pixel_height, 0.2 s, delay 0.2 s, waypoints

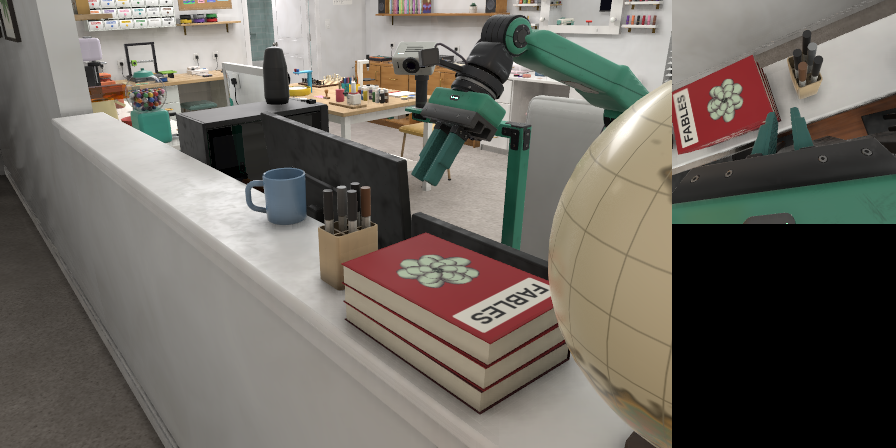R 120 230 756, -52 80 -29, -46 2 89, 19. Camera 389, -1 37 93, 100 4 0

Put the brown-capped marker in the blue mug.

R397152186493505520501
